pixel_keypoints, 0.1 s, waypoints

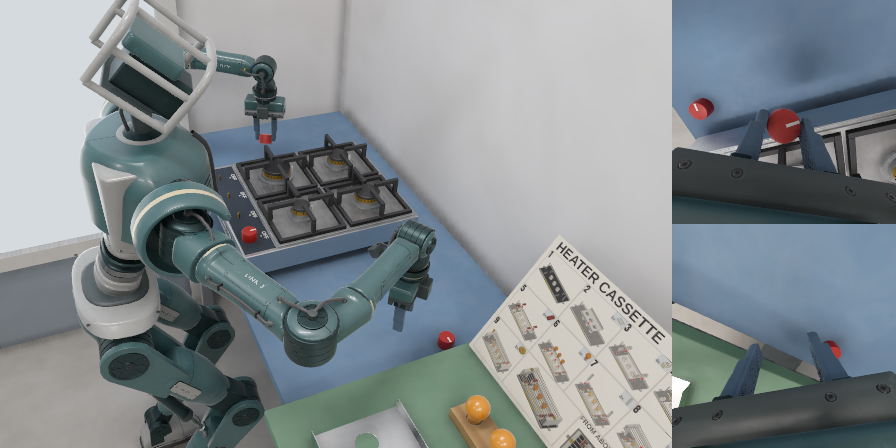R 142 192 1284, -5 78 62, 42 -55 73, 54. L -208 -261 1803, -5 78 62, 100 9 -3, 37. Base. Camera 1066, 6 -78 -62

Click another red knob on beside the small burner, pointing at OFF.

R594593488576671491594640486 L429312500437368501422366501 B500500500
